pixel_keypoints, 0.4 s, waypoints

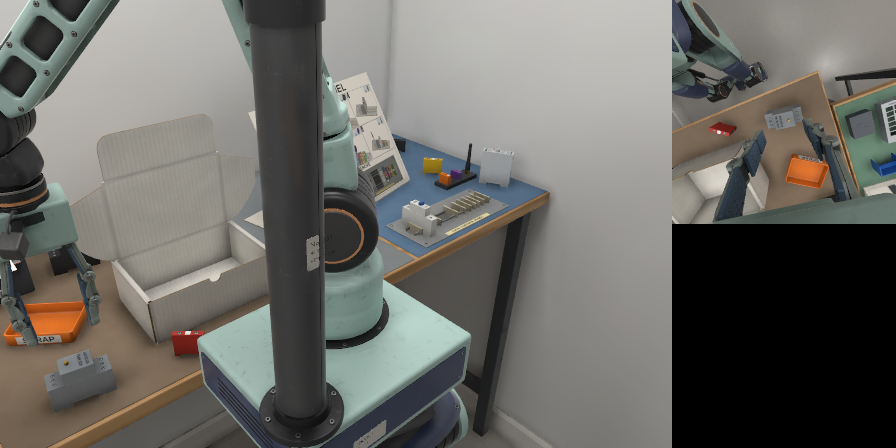R -372 128 746, 1 86 51, -84 28 -47, 66. Base. Camera 617, 0 -87 -49

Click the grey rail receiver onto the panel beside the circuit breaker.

R200532499256629497188661497 B500500500
